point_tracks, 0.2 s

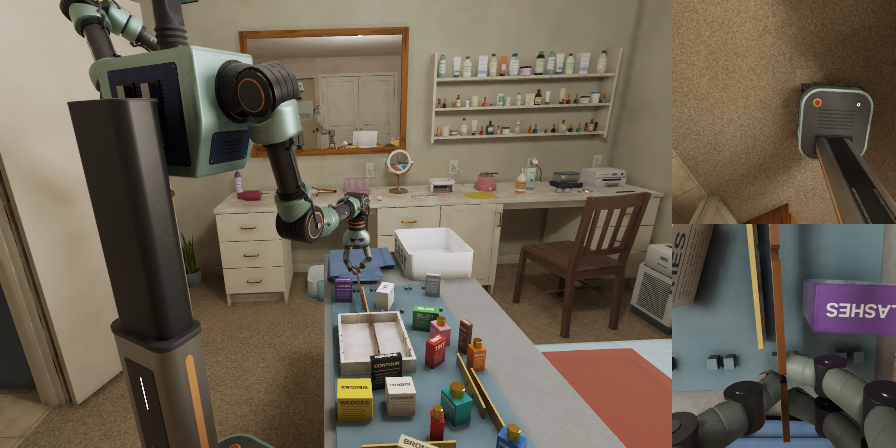R 72 155 1243, 3 95 30, -100 4 -2, 0, tips 0 -8 144, 12 6 146, -12 6 146. L -473 -295 1282, 3 95 30, 87 12 -48, 126, tips 0 75 145, 12 -74 147, -12 -74 147. Base. Camera 633, -3 -95 -30
0: (355.4, 235.2, 1.206)
1: (358.7, 267.9, 1.243)
2: (352.9, 268.1, 1.243)
3: (0.000, -0.008, 0.144)
4: (0.012, 0.006, 0.146)
5: (-0.012, 0.006, 0.146)
10: (197.1, 104.4, 1.246)
11: (216.6, 140.1, 1.247)
12: (188.1, 139.7, 1.317)
13: (0.000, 0.075, 0.145)
14: (0.012, -0.074, 0.147)
15: (-0.012, -0.074, 0.147)
base: (0.000, 0.000, 0.000)

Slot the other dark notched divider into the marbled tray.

0: (356.3, 237.7, 1.168)
1: (359.3, 271.3, 1.206)
2: (353.3, 271.5, 1.205)
3: (0.000, 0.022, 0.124)
4: (0.012, -0.019, 0.132)
5: (-0.012, -0.018, 0.132)
10: (197.1, 104.3, 1.246)
11: (216.7, 140.1, 1.247)
12: (188.1, 139.6, 1.317)
